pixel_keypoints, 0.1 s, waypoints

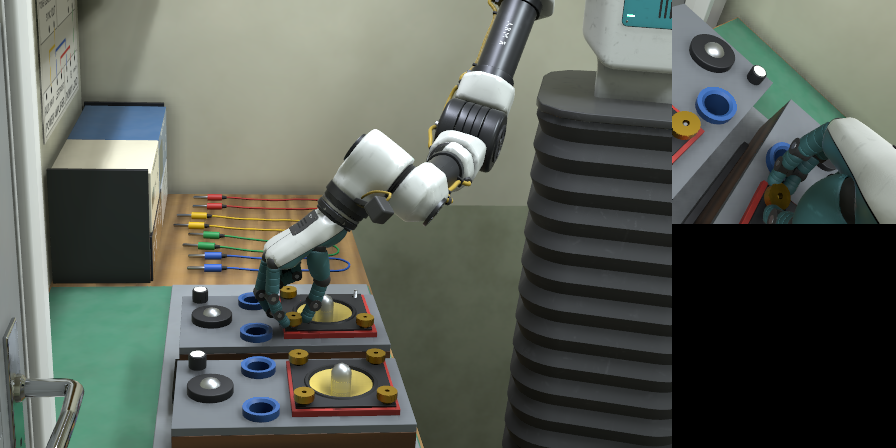R -55 117 1343, -3 94 33, -98 4 -20, 15, tips 15 31 124, 23 60 125, 6 62 125, -10 42 56, -22 42 51. Base. Camera 697, 4 -94 -34

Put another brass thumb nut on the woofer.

R459503500464634498449632504t500504499i500499499m500499500r500501500l501500500 B500500500
